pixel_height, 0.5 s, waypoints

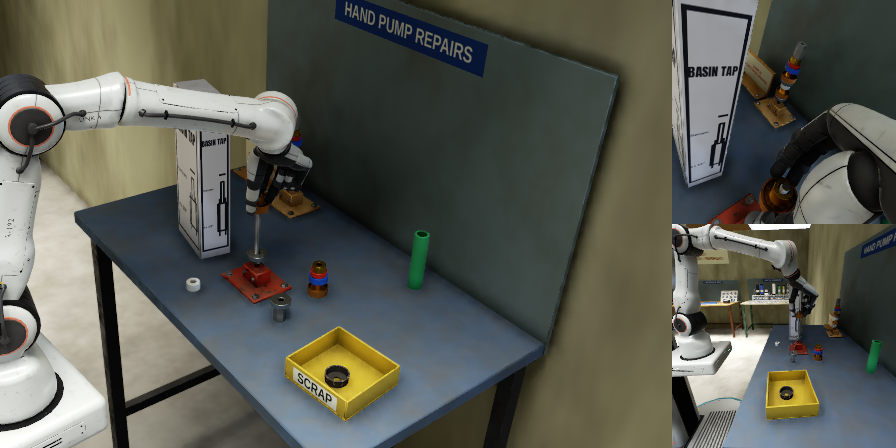R -110 767 1407, -23 97 8, 35 0 94, 39, tips 21 35 177, 33 95 179, 8 96 178, -14 61 79, -31 60 72. Camera 981, 3 50 86, 100 -7 0

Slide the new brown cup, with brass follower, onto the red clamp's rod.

R257228142500500500485t501516497i499490498m500494498r500500500l501500500
